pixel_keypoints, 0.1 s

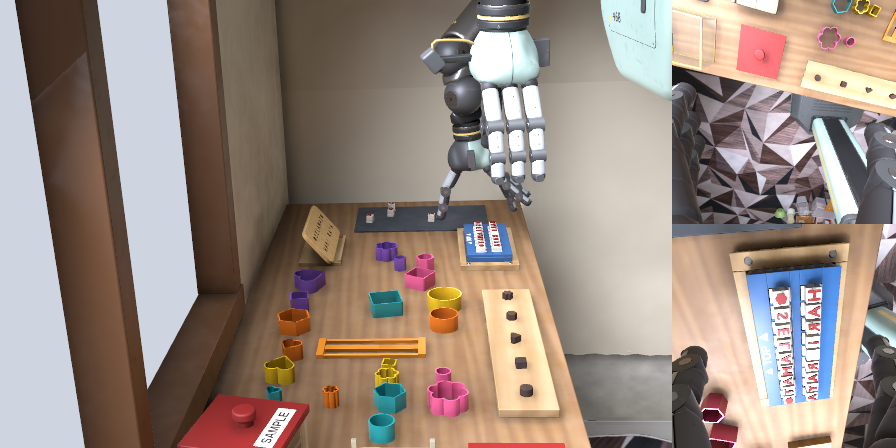R 285 -32 1985, 15 94 29, 99 -12 -13, 126, tips 0 -73 146, 23 103 129, 0 74 147, -23 100 131. L 198 -86 1165, 5 94 33, -8 -33 94, 126, tips 0 76 145, 23 -74 147, 0 -74 147, -23 -74 147. Base. Camera 726, -5 -94 -33

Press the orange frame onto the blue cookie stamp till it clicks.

R632390499603481499674467499t500499499i500499501m500499499r500502498 L665241500 B500500500
